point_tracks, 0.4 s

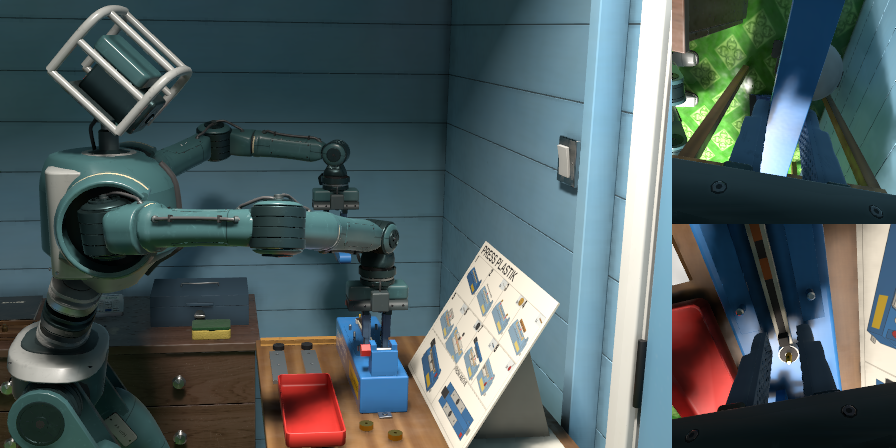R 75 227 1717, -1 98 20, 99 -1 12, 22. L -3 33 2245, -1 98 21, 99 -1 12, 25. Base. Camera 1477, 2 -98 -21
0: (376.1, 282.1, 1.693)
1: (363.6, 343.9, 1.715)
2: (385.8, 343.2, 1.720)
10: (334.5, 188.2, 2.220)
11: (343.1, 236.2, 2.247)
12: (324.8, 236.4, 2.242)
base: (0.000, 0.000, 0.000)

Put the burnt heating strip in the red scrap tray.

0: (375.8, 281.9, 1.693)
1: (369.2, 343.5, 1.716)
2: (379.8, 343.2, 1.719)
10: (334.5, 187.8, 2.220)
11: (338.0, 235.8, 2.246)
12: (329.9, 235.9, 2.243)
